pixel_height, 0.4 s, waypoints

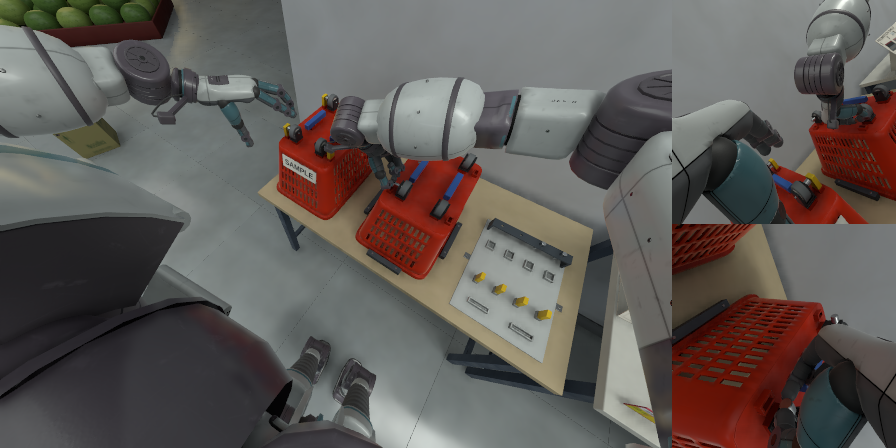R 179 540 443, 42 76 -50, 57 20 80, 3, tips 25 40 133, 27 71 135, 9 54 84. L -179 392 517, 40 91 14, -85 42 -32, 119, tips 21 14 152, 30 -130 154, 6 -130 154. Base. Camera 809, 0 87 49, 100 0 0

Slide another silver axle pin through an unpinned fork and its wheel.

R397185269500500500497t500503499i500497498m500500500 L268125417m500500500 B500500500
